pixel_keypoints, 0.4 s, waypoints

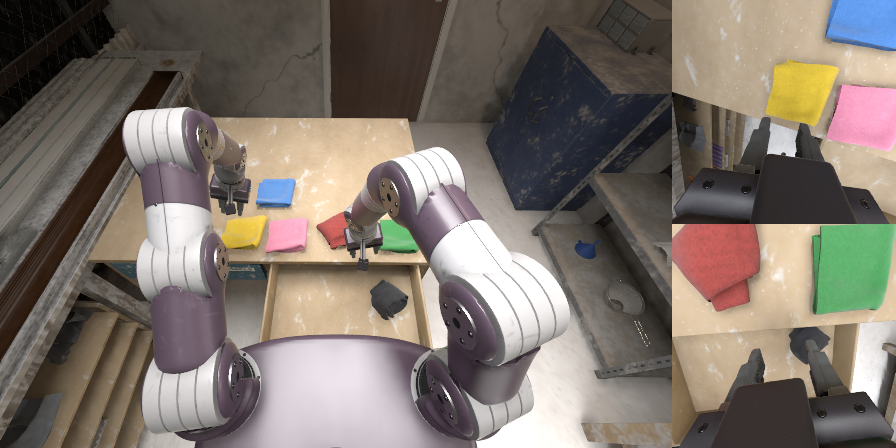R 82 77 840, 11 44 89, 98 -18 -3, 55. L -301 -45 836, -26 50 82, 96 14 22, 35. Base. Head 0 55. Camera 1651, 0 -57 -82

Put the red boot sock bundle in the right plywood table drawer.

R519444591498486549520484579 L395438501406478501386473501 B500500500 E499500
